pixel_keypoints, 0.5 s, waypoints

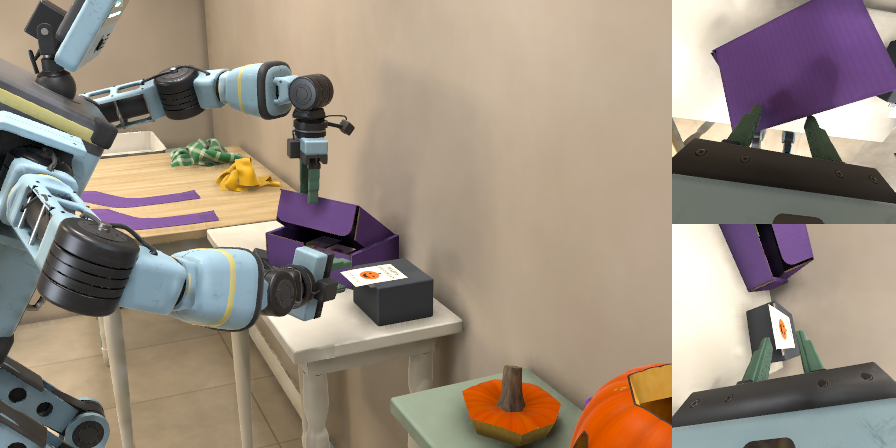R 8 89 1313, 54 -6 84, 21 -95 -21, 35. L -56 -64 1577, -3 95 30, 27 30 -92, 60. Base. Camera 584, -2 -95 -30

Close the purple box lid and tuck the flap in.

R463589500500598500507553500 L471363496473458493468441500 B499500500
